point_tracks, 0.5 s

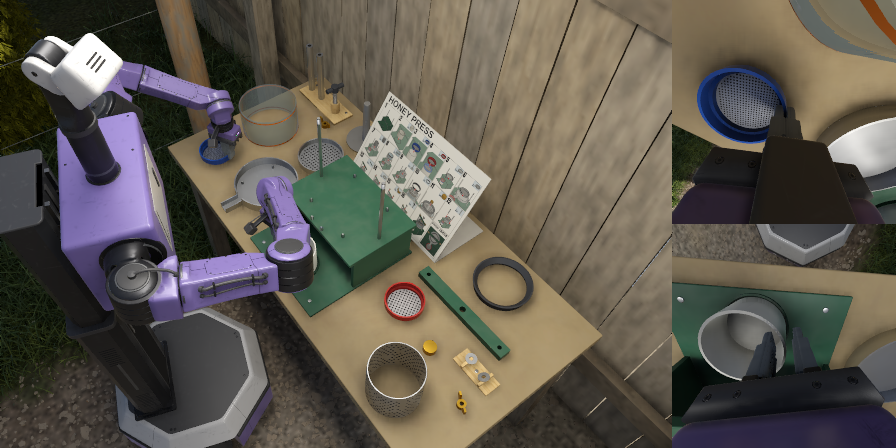R -149 45 1606, 2 59 81, -77 -51 39, 26. L -347 -230 1875, 1 60 80, 91 33 -25, 3. Base. Camera 1394, -1 -59 -80
0: (277.3, 212.9, 1.510)
1: (287.6, 243.3, 1.597)
2: (275.5, 234.8, 1.615)
10: (222.5, 125.4, 1.779)
11: (231.7, 153.4, 1.872)
12: (225.5, 151.3, 1.878)
base: (0.000, 0.000, 0.000)

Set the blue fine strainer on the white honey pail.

0: (288.2, 213.4, 1.452)
1: (299.1, 244.0, 1.541)
2: (284.9, 236.9, 1.556)
10: (225.9, 125.8, 1.718)
11: (234.9, 154.5, 1.812)
12: (229.5, 152.5, 1.818)
